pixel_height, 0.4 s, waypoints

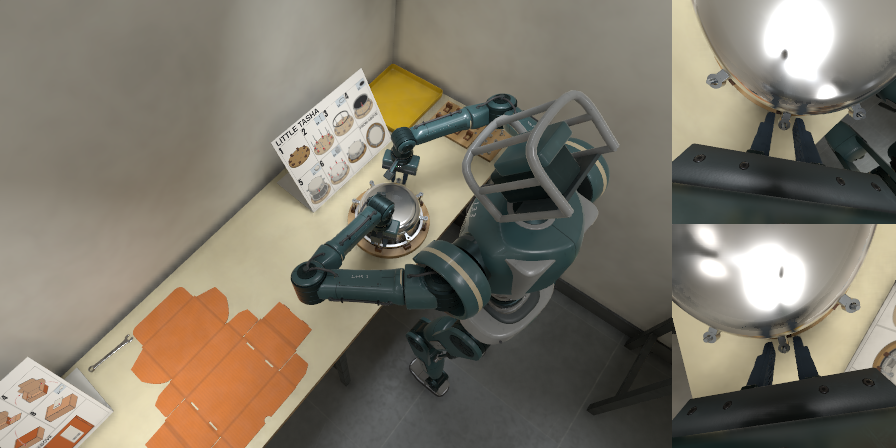R 130 1294 875, 0 100 1, -95 -1 31, 26. L 53 1296 646, 0 100 0, 95 0 -31, 26. Base. Camera 1381, -6 88 48, 100 6 0

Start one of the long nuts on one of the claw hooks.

R403170122500519500500 L376237122500487500500 B500500500
